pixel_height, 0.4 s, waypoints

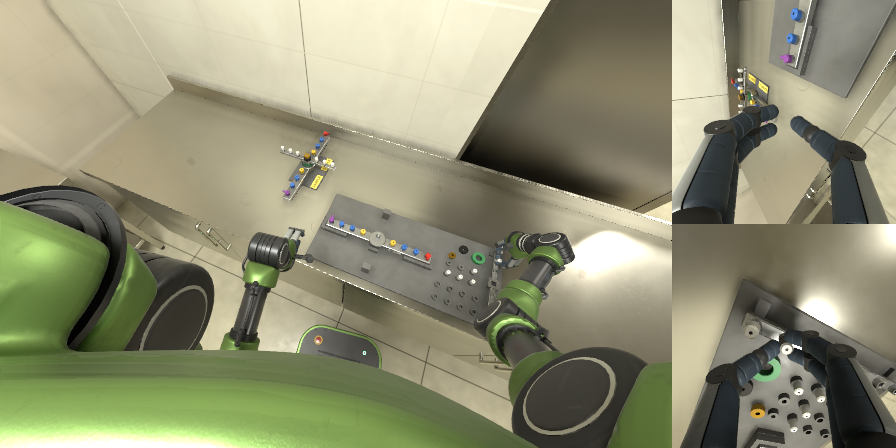R 618 881 322, 4 100 -8, 18 -8 -98, 4, tips 0 -12 145, 12 9 147, -12 10 146. L -125 729 340, 19 64 74, -16 77 -62, 13, tips 0 16 145, 12 -14 146, -12 -14 146. Base. Camera 941, 0 88 48, 100 0 0

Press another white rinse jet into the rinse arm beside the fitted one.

R499259059500500500508t500496500i500504500m500505500 L297238212500500500501t500500500i500500500m500500500 B500500500
